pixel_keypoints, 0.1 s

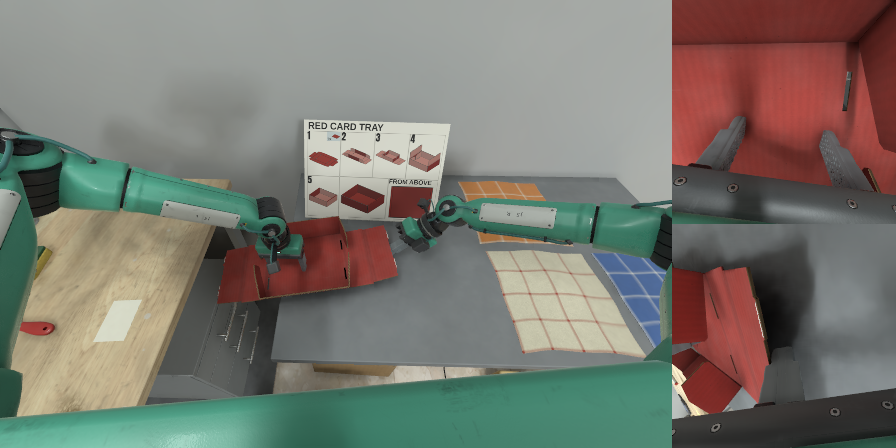R 153 80 764, -66 54 53, 74 36 57, 0. L -133 118 747, 8 64 77, -99 -2 12, 76. Base. Head -4 50. Camera 1527, 0 -64 -77

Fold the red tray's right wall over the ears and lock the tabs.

R584506495548537494552540494 L445524504438561501468563507 B500500500
